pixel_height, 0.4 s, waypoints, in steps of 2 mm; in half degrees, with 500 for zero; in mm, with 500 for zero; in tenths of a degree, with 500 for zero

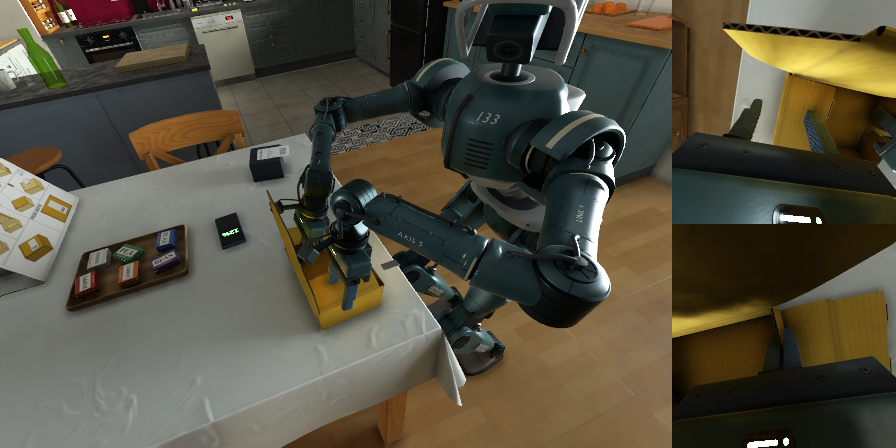R -140 608 588, -30 95 -13, -39 0 92, 2. L -40 526 401, -19 98 -9, -39 1 92, 60. Base. Camera 1392, -6 66 75, 100 9 0

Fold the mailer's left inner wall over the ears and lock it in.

R304254390501500500498 L338289430501500500501 B500500500
